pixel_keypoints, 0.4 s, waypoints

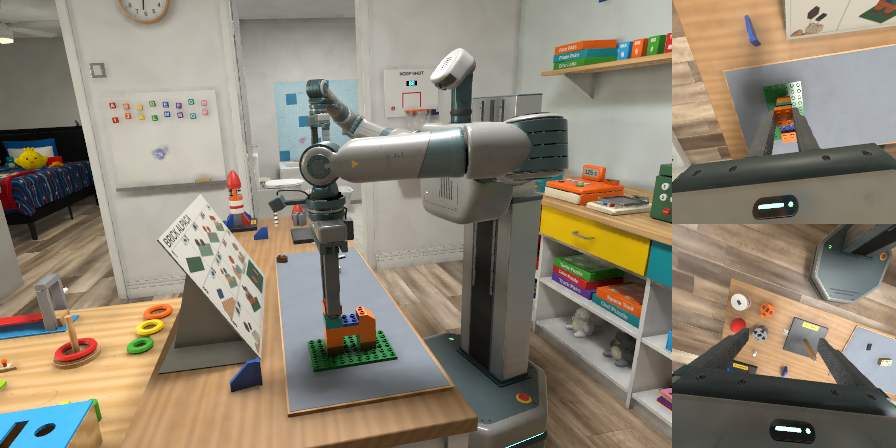R -59 -268 1612, 5 96 27, 34 24 -91, 128. L -9 146 753, 5 96 27, -18 -26 95, 30. Base. Camera 1224, -5 -96 -27

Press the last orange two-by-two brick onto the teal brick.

R483353500 L491523503493610484495618522 B500500500
